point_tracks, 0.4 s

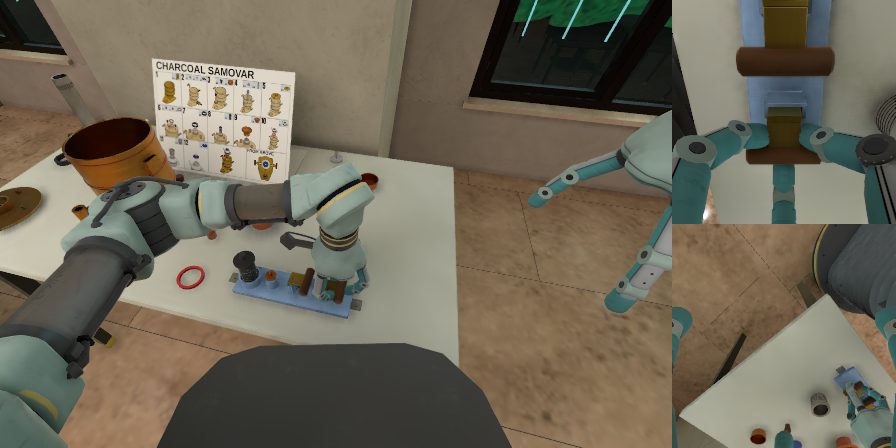R 305 17 336, 0 67 74, -100 7 -6, 142, tips 0 -82 147, 71 41 147, -71 41 147. L 4 122 584, 0 68 74, -28 -71 65, 24, tips 0 20 146, 17 -10 146, -17 -10 146. Base. Camera 572, 0 -67 -74
0: (705.7, 145.4, 0.247)
1: (675.0, 232.9, 0.341)
2: (538.5, 243.4, 0.331)
3: (0.000, -0.082, 0.147)
4: (0.071, 0.041, 0.147)
5: (-0.071, 0.041, 0.147)
10: (337.6, 247.8, 0.496)
11: (333.8, 276.6, 0.598)
12: (340.2, 295.7, 0.570)
13: (0.000, 0.020, 0.146)
14: (0.017, -0.010, 0.146)
15: (-0.017, -0.010, 0.146)
base: (0.000, 0.000, 0.000)

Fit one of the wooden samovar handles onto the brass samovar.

0: (705.7, 145.4, 0.247)
1: (675.0, 232.8, 0.341)
2: (538.6, 243.4, 0.331)
10: (337.5, 245.7, 0.491)
11: (334.7, 278.2, 0.589)
12: (339.0, 290.8, 0.570)
13: (0.000, 0.005, 0.139)
14: (0.000, 0.000, 0.136)
15: (0.001, 0.000, 0.136)
